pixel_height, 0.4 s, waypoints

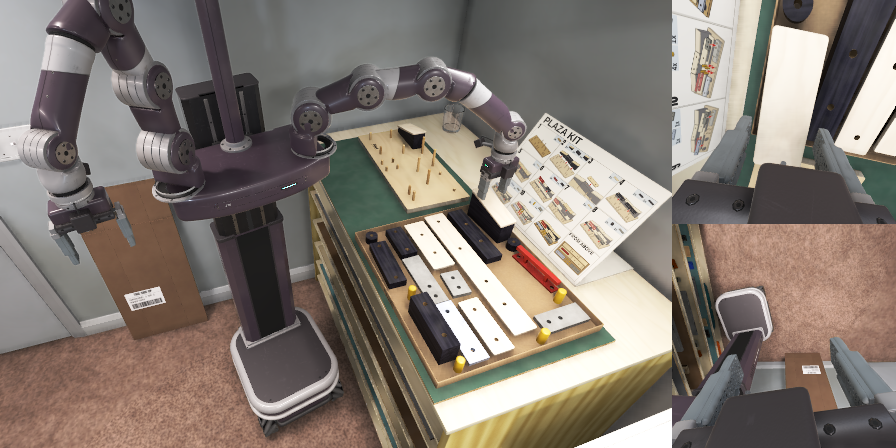R -479 568 582, 0 100 0, -88 0 -47, 94. L 468 776 1015, 0 100 0, -93 0 -38, 67. Base. Camera 919, -1 66 75, 100 2 0

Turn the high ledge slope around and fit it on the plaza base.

L489200105500500500500 B500500500
